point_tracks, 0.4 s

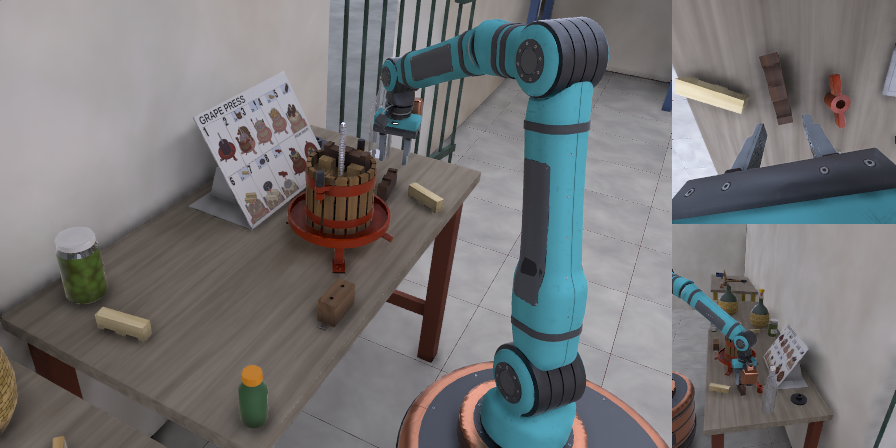R 150 -173 1649, -4 83 55, -94 -22 27, 50. Camera 837, 4 -84 -55
0: (397.1, 113.6, 1.583)
1: (405.7, 159.2, 1.640)
2: (379.6, 153.9, 1.658)

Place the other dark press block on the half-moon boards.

0: (396.6, 114.7, 1.585)
1: (405.3, 160.2, 1.642)
2: (379.3, 154.9, 1.660)
